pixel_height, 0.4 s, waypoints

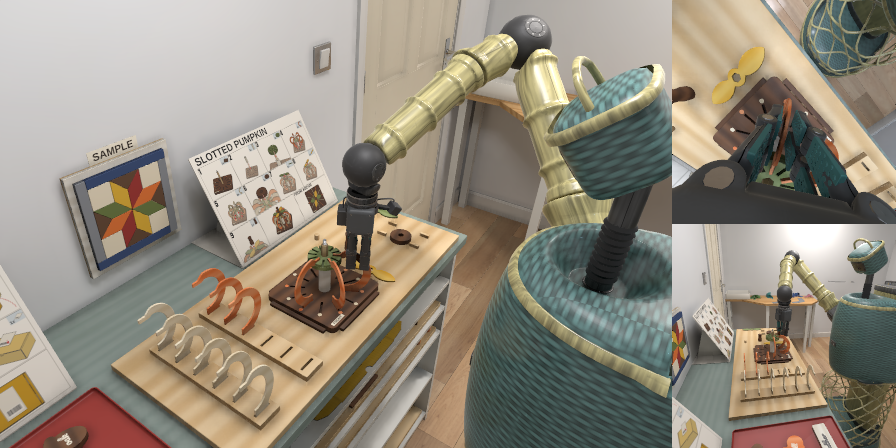R 61 676 901, -1 100 0, -9 0 -100, 15. Camera 803, 1 54 84, 100 -2 0

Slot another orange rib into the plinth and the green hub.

R357258128500500500499
